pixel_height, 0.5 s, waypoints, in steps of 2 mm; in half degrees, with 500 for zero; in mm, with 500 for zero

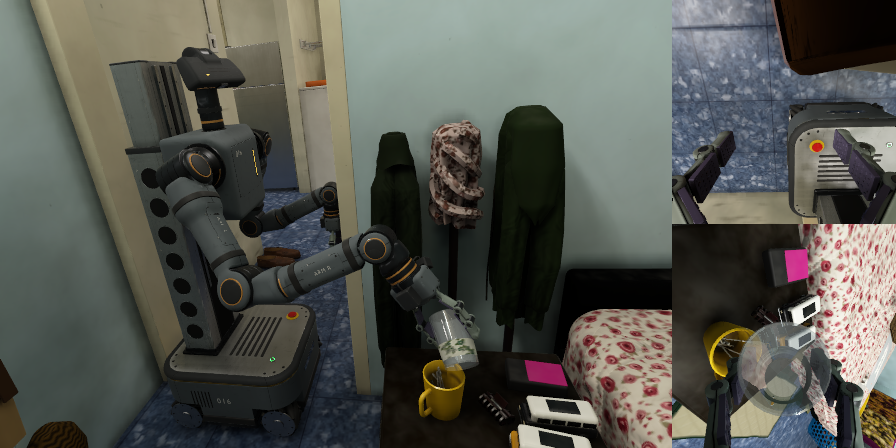R 183 471 560, 57 76 -30, 66 -65 -38, 65. L -53 590 1221, 0 100 0, -17 0 -99, 106. Camera 1060, -4 37 93, 100 10 0

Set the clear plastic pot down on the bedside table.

R454321288577510500483 L336250235500500500500
